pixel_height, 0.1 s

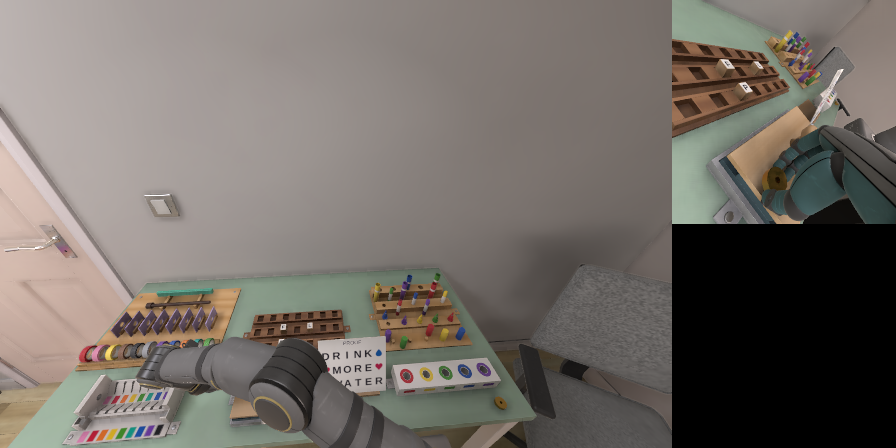R -242 662 261, 0 100 0, 98 0 21, 20, tips 12 22 104, 18 55 105, 3 53 105. Base. Camera 724, 0 53 85, 100 0 0

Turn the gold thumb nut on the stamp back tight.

R240388062500497500501t500499500i500501500m500501500
